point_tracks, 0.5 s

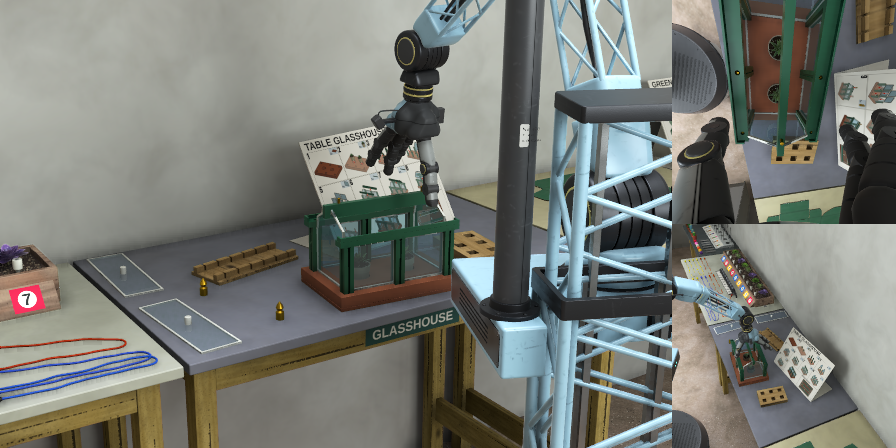R 153 -91 2141, -6 91 40, -45 -38 81, 152, tips 0 -88 178, 30 115 164, 0 89 179, -30 115 165. Base. Camera 792, -1 -95 -31
0: (413.9, 124.2, 2.093)
1: (430.5, 194.2, 2.071)
2: (388.4, 165.3, 2.211)
3: (0.000, -0.088, 0.178)
4: (0.030, 0.115, 0.164)
5: (0.000, 0.089, 0.179)
6: (-0.030, 0.115, 0.165)
base: (0.000, 0.000, 0.000)

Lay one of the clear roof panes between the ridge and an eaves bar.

0: (413.0, 117.9, 2.088)
1: (429.6, 187.2, 2.070)
2: (388.5, 160.1, 2.203)
3: (0.000, -0.084, 0.176)
4: (0.030, 0.125, 0.157)
5: (0.000, 0.082, 0.178)
6: (-0.030, 0.125, 0.157)
